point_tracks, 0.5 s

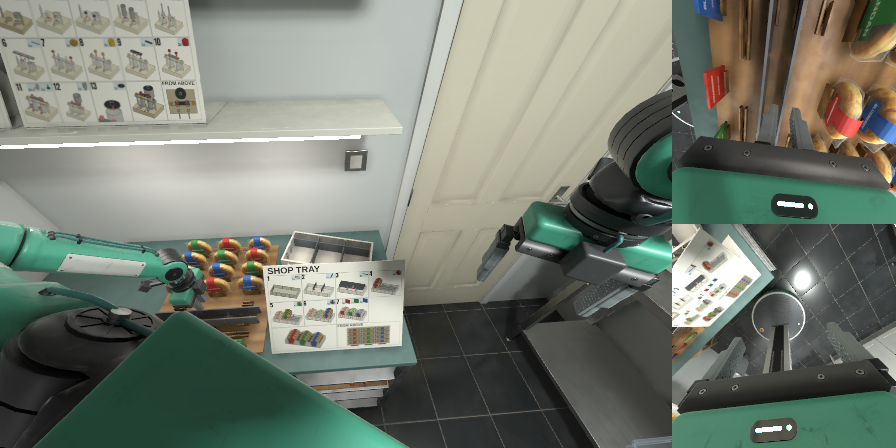R 273 89 319, 0 73 68, 90 30 -32, 110. L -444 261 751, 0 72 69, -7 -69 72, 17. Base. Head 26 43. Camera 808, 0 -73 -68
0: (597.9, 224.1, 0.237)
1: (479.3, 269.6, 0.340)
2: (588.9, 306.0, 0.298)
10: (183.2, 282.4, 0.668)
11: (202.0, 297.1, 0.764)
12: (198.0, 307.7, 0.737)
base: (0.000, 0.000, 0.000)
head: (0.455, 0.750)

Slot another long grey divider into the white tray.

0: (596.6, 223.5, 0.238)
1: (478.7, 269.0, 0.341)
2: (587.8, 305.3, 0.299)
10: (191.6, 291.4, 0.706)
11: (208.2, 304.9, 0.801)
12: (205.0, 314.2, 0.777)
head: (0.453, 0.749)
